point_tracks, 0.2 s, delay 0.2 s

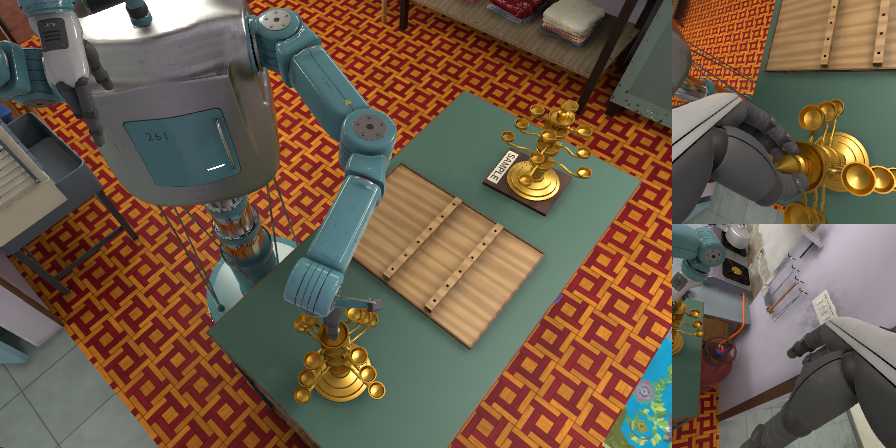R -345 -168 712, 6 54 84, 15 83 -54, 72, tips 15 -12 123, 15 105 124, 6 43 74. L -6 186 878, 10 81 58, 9 57 -82, 21, tips 16 -28 124, 23 -63 125, 6 -65 126. Base. Camera 1939, -7 -54 -84
0: (57.1, 39.2, 0.612)
1: (105.0, 88.3, 0.737)
2: (98.0, 131.5, 0.687)
3: (0.015, -0.012, 0.123)
4: (0.015, 0.105, 0.124)
5: (0.006, 0.043, 0.074)
10: (324.3, 275.6, 0.809)
11: (332.6, 333.5, 0.861)
12: (330.7, 316.8, 0.894)
13: (0.016, -0.028, 0.124)
14: (0.023, -0.063, 0.125)
15: (0.006, -0.065, 0.126)
base: (0.000, 0.000, 0.000)

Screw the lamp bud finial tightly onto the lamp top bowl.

0: (56.8, 39.7, 0.611)
1: (104.7, 88.6, 0.737)
2: (97.7, 132.1, 0.687)
4: (0.015, 0.106, 0.124)
5: (0.006, 0.044, 0.074)
10: (324.3, 275.6, 0.809)
11: (332.2, 330.3, 0.867)
12: (331.0, 319.8, 0.888)
13: (0.013, -0.041, 0.121)
14: (0.023, -0.059, 0.124)
15: (0.006, -0.057, 0.123)
